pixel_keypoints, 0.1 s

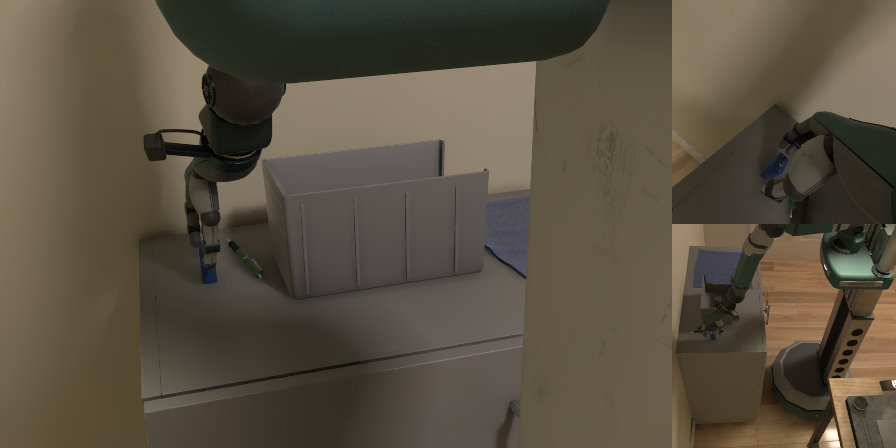R -154 26 899, -7 95 32, -32 -32 89, 51, tips 15 14 125, 21 79 125, 4 80 125. Camera 382, -5 -93 -36

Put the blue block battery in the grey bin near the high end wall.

R372392503375555506366526501t500502500i500498500m500499500
